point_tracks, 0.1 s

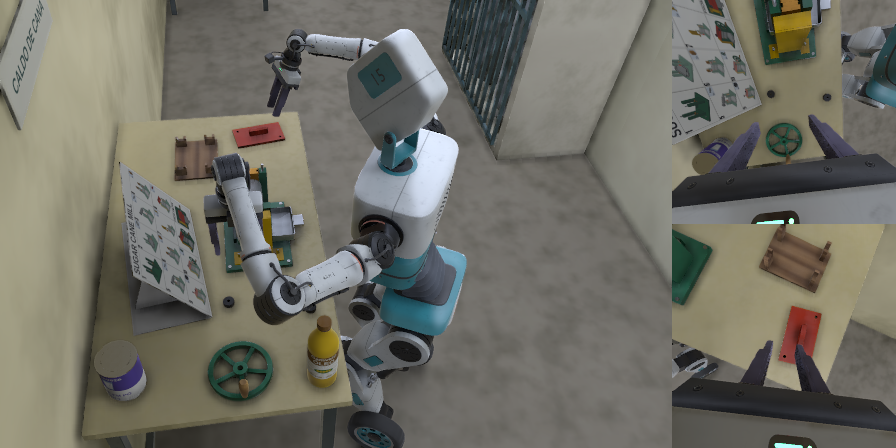R -212 -395 2121, -35 71 61, -41 -70 59, 42. L -238 56 1515, -4 67 74, 99 -9 13, 90. Base. Camera 2251, 4 -68 -73
0: (283.4, 77.4, 2.048)
1: (276.1, 112.8, 2.103)
2: (269.8, 102.2, 2.139)
10: (233.5, 212.4, 1.426)
11: (260.3, 243.6, 1.523)
12: (214.8, 248.0, 1.508)
base: (0.000, 0.000, 0.000)

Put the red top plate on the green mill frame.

0: (275.0, 80.7, 2.086)
1: (265.4, 114.9, 2.137)
2: (260.4, 104.4, 2.175)
10: (233.9, 213.8, 1.429)
11: (260.4, 245.5, 1.525)
12: (214.9, 249.6, 1.510)
